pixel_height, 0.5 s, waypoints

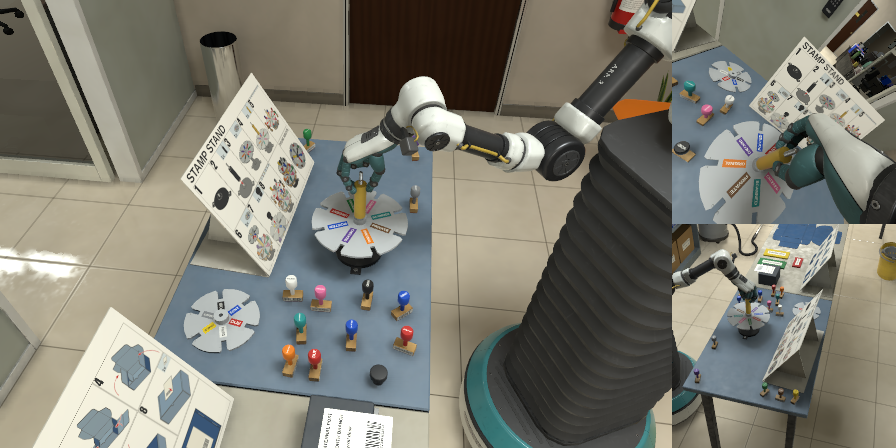R 43 687 793, 0 100 -1, -99 1 13, 17, tips 15 32 123, 24 64 125, 5 65 125, -10 40 59, -21 40 54. Base. Camera 888, -1 71 71, 100 1 0

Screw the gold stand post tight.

R360185201501618500486t502521492i498487495m500487495r499502497l500502497 B500500500
